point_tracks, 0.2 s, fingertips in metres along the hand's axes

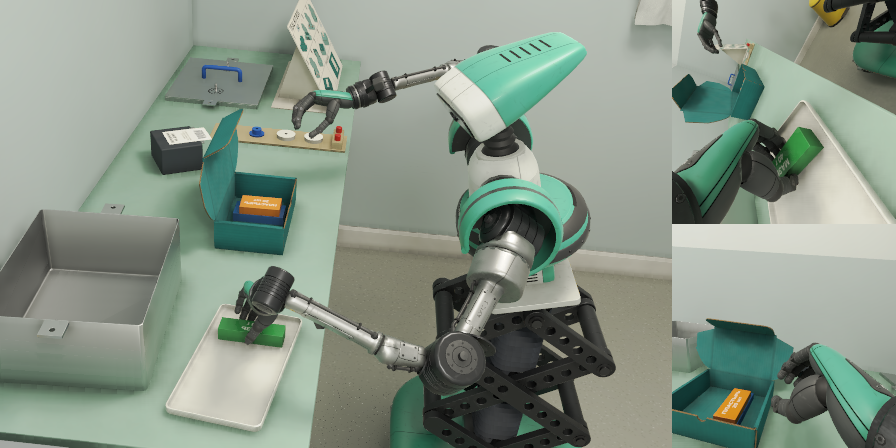R -73 -232 1887, -53 84 -8, -84 -54 -11, 25, tips 14 27 124, 21 67 125, 5 67 126, -12 68 122, -28 69 109. L -159 204 1490, -44 72 53, -17 52 -84, 30, tips 15 -24 124, 21 -69 125, 4 -69 126, -12 -69 122, -28 -66 109. Base. Camera 1814, 7 -85 -53
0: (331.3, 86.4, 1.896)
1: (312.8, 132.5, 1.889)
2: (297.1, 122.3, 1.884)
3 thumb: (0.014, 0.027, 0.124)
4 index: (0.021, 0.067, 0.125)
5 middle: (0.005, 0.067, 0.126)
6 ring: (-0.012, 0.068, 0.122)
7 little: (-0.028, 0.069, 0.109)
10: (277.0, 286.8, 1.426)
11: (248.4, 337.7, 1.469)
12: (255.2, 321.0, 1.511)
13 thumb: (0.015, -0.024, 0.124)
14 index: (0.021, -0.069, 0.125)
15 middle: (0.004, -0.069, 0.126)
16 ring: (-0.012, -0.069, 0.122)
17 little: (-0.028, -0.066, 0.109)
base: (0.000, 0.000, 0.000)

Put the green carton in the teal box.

0: (331.3, 86.4, 1.896)
1: (312.9, 132.6, 1.889)
2: (297.1, 122.3, 1.884)
7 little: (-0.028, 0.069, 0.110)
10: (277.0, 283.9, 1.422)
11: (249.3, 332.6, 1.472)
12: (254.2, 320.7, 1.502)
13 thumb: (0.016, -0.034, 0.122)
14 index: (0.020, -0.063, 0.124)
15 middle: (0.004, -0.066, 0.125)
16 ring: (-0.012, -0.067, 0.121)
